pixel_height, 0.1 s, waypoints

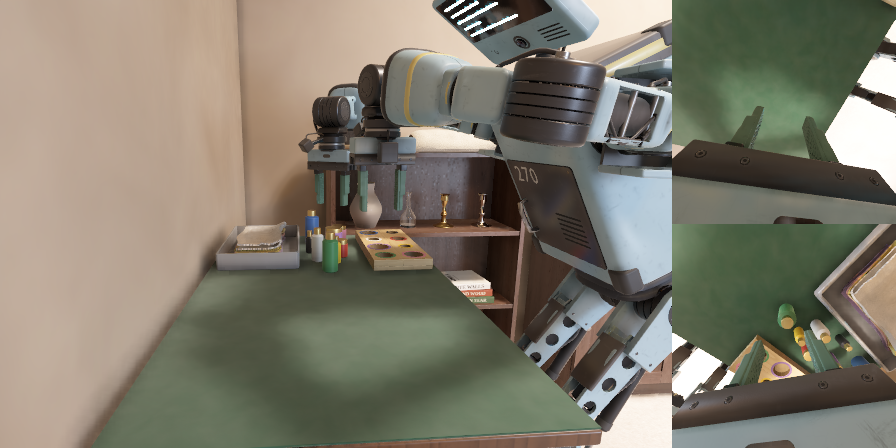R -9 155 1024, 0 100 0, -87 0 49, 56. L 83 125 772, 0 100 1, 98 0 18, 55. Base. Camera 338, 0 21 98, 100 0 0

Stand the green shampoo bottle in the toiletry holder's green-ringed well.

R331202175500530500500 L380203213500500502500 B500500500
